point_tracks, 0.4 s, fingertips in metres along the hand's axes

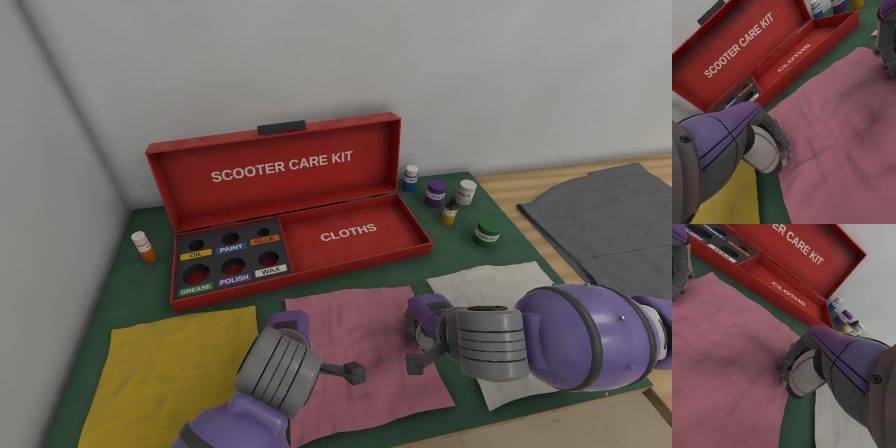R 139 202 574, -1 73 68, -14 -67 72, 0, tips 17 49 116, 20 58 122, 4 66 123, -12 68 122. L -60 221 552, -1 73 68, 14 67 -73, 4, tips 17 -45 118, 20 -60 122, 4 -67 123, -12 -69 122. Base. Camera 550, 0 -73 -68
0: (429.9, 300.8, 0.492)
1: (417.8, 346.5, 0.567)
2: (414.1, 335.6, 0.581)
3 thumb: (0.017, 0.049, 0.116)
4 index: (0.020, 0.058, 0.122)
5 middle: (0.004, 0.066, 0.123)
6 ring: (-0.012, 0.068, 0.122)
10: (293.2, 318.0, 0.470)
11: (299.3, 364.4, 0.543)
12: (298.4, 350.6, 0.560)
13 thumb: (0.017, -0.045, 0.118)
14 index: (0.020, -0.060, 0.122)
15 middle: (0.004, -0.067, 0.123)
16 ring: (-0.012, -0.069, 0.122)
base: (0.000, 0.000, 0.000)

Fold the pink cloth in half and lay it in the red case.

3 thumb: (0.016, 0.045, 0.120)
4 index: (0.020, 0.056, 0.123)
5 middle: (0.004, 0.060, 0.124)
6 ring: (-0.012, 0.059, 0.122)
10: (293.2, 318.0, 0.470)
11: (300.0, 375.5, 0.530)
12: (297.7, 340.6, 0.573)
13 thumb: (0.015, -0.019, 0.124)
14 index: (0.022, -0.075, 0.125)
15 middle: (0.004, -0.074, 0.127)
16 ring: (-0.012, -0.073, 0.122)
